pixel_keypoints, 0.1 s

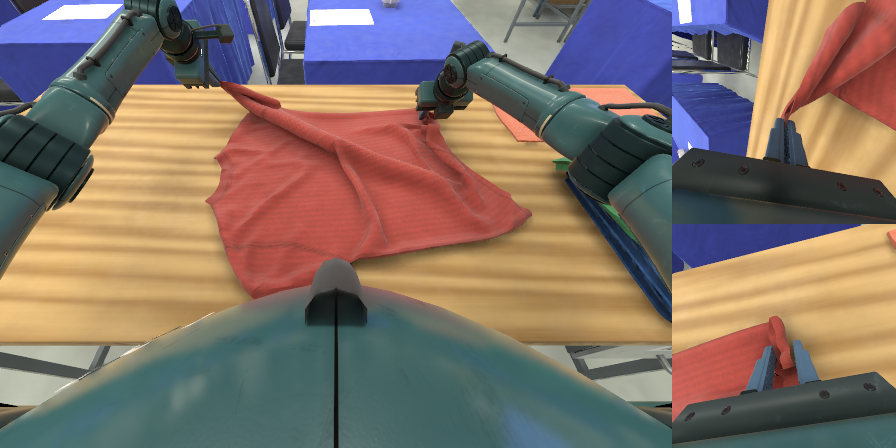R 240 -283 696, 2 2 100, 100 -2 -2, 26. L -289 -341 637, 0 -3 100, 1 100 3, 3. Base. Head 0 54. Camera 1217, 0 -59 -81

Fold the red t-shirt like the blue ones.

R610301501582337501600336501 L350237500378289500378278500 B500500500 E500500
